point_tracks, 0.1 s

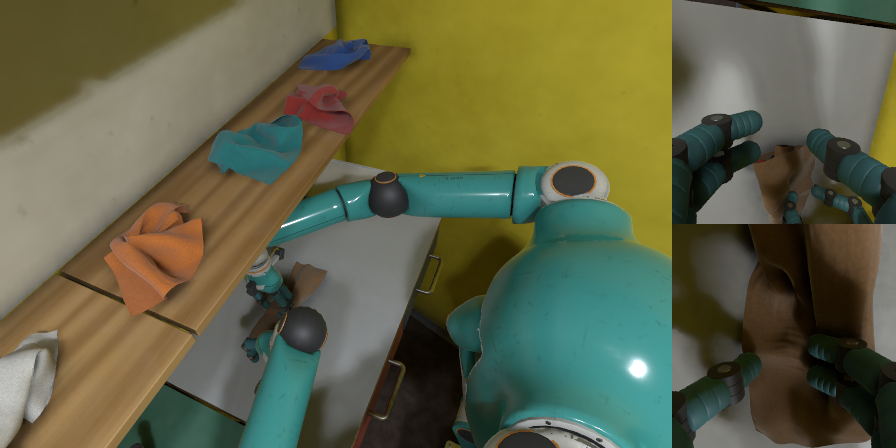R -148 197 957, 13 72 68, 90 21 -39, 30, tips 0 -24 145, 12 23 147, -12 23 146. L -137 273 783, -37 49 79, -83 -56 -5, 30, tips 0 24 145, 12 -22 146, -12 -23 146. Base. Camera 1659, -7 -70 -71
0: (260.3, 273.8, 0.875)
1: (264.6, 302.7, 0.967)
2: (282.1, 308.6, 0.948)
3: (0.000, -0.024, 0.145)
4: (0.012, 0.023, 0.147)
5: (-0.012, 0.023, 0.146)
10: (281.2, 348.2, 0.688)
11: (254.1, 356.1, 0.781)
12: (275.4, 369.9, 0.784)
13: (0.000, 0.024, 0.145)
14: (0.012, -0.022, 0.146)
15: (-0.012, -0.023, 0.146)
base: (0.000, 0.000, 0.000)

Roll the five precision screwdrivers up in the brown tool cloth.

0: (261.1, 276.1, 0.881)
1: (265.2, 304.5, 0.973)
2: (282.7, 310.6, 0.953)
3: (0.000, -0.023, 0.145)
4: (0.012, 0.022, 0.147)
5: (-0.012, 0.022, 0.146)
10: (281.1, 348.1, 0.688)
11: (254.0, 356.0, 0.782)
12: (275.5, 369.8, 0.784)
13: (0.000, 0.023, 0.146)
14: (0.012, -0.023, 0.146)
15: (-0.012, -0.024, 0.146)
